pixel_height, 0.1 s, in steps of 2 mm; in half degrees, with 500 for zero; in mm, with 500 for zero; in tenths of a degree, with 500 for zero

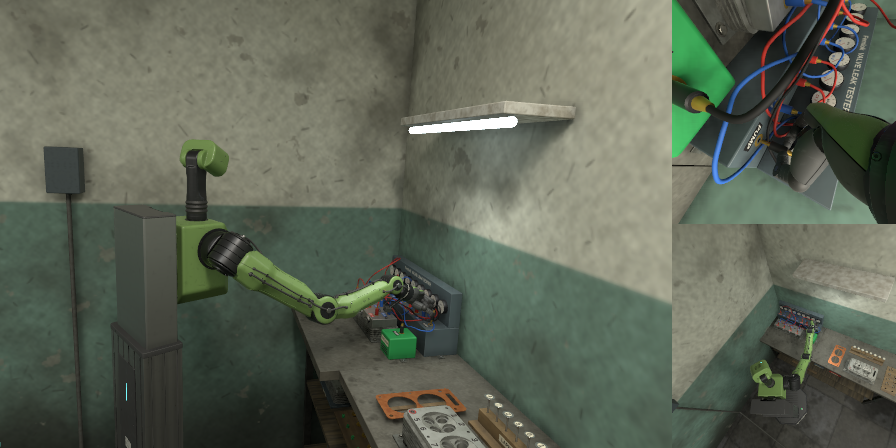R 395 569 1522, 85 46 -27, 22 17 96, 1, tips 19 35 106, 18 57 109, 6 45 63, -10 43 56. Base. Camera 1513, 1 16 99, 100 -5 0

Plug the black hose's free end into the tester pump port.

R436315469499500500499t502525482i506475480m500500500r500500500 B500500500
